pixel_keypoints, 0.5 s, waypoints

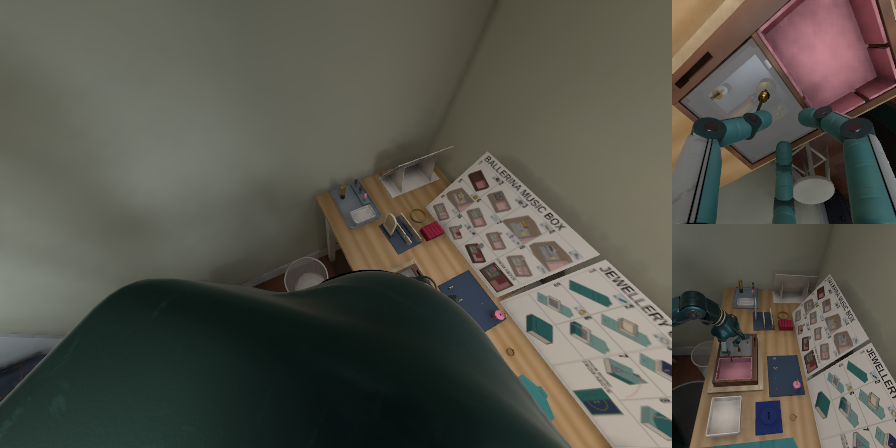R 228 246 716, 0 48 88, -65 67 -36, 34, tips 0 -23 152, 23 13 153, -23 13 152. Base. Camera 1607, 0 -48 -88

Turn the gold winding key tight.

R587597509579597510569620505t500496500i501501500m500500500 B500500500
